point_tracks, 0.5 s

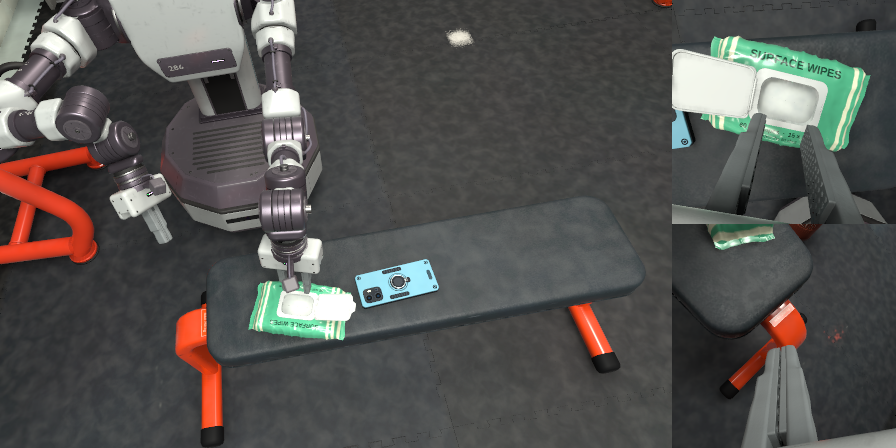R -356 43 935, 33 88 34, -36 45 -82, 0. L -79 131 899, 4 68 73, -99 -10 14, 33. Camera 1301, -7 -53 -85
0: (139.4, 191.8, 0.894)
1: (169.9, 240.9, 0.943)
2: (163.6, 245.5, 0.927)
10: (289.7, 250.2, 0.811)
11: (283.6, 286.0, 0.902)
12: (309.0, 289.1, 0.895)

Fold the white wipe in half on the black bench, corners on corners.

0: (139.5, 192.1, 0.895)
1: (169.9, 241.1, 0.944)
2: (163.6, 245.7, 0.927)
10: (288.8, 274.7, 0.836)
11: (284.9, 299.9, 0.938)
12: (309.4, 302.6, 0.931)
